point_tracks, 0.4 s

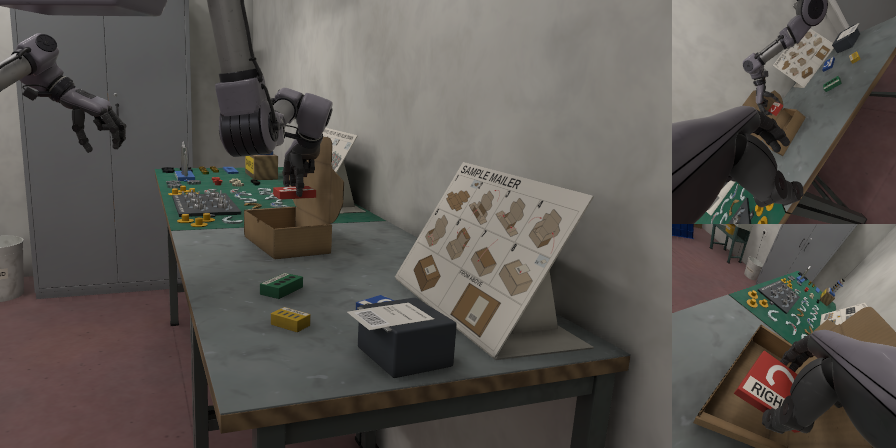R -104 -90 1501, -3 97 22, -35 -22 91, 62, tips 16 8 124, 24 85 126, 5 86 125, -12 43 56, -28 40 51. L -555 -189 1406, 15 91 38, -99 14 6, 52, tips 15 -13 124, 24 -80 126, 5 -81 125, -11 -40 67, -27 -37 59. Base. Camera 420, 3 -97 -23
0: (294.7, 140.0, 1.474)
1: (298.8, 190.3, 1.463)
2: (289.5, 185.0, 1.538)
3: (0.016, 0.008, 0.124)
4: (0.024, 0.085, 0.126)
5: (0.005, 0.086, 0.125)
6: (-0.012, 0.043, 0.056)
7: (-0.028, 0.040, 0.051)
10: (85.8, 93.4, 1.360)
11: (86.7, 145.9, 1.408)
12: (116.1, 141.5, 1.404)
13: (0.015, -0.013, 0.124)
14: (0.024, -0.080, 0.126)
15: (0.005, -0.081, 0.125)
16: (-0.011, -0.040, 0.067)
17: (-0.027, -0.037, 0.059)
base: (0.000, 0.000, 0.000)

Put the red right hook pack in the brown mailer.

0: (281.6, 148.9, 1.565)
1: (285.9, 195.7, 1.562)
2: (277.0, 191.4, 1.621)
3: (0.016, 0.026, 0.122)
4: (0.023, 0.076, 0.125)
5: (0.005, 0.078, 0.124)
7: (-0.028, 0.040, 0.050)
10: (85.7, 93.4, 1.360)
11: (86.7, 145.9, 1.408)
12: (116.0, 141.5, 1.404)
14: (0.024, -0.081, 0.126)
17: (-0.027, -0.038, 0.059)
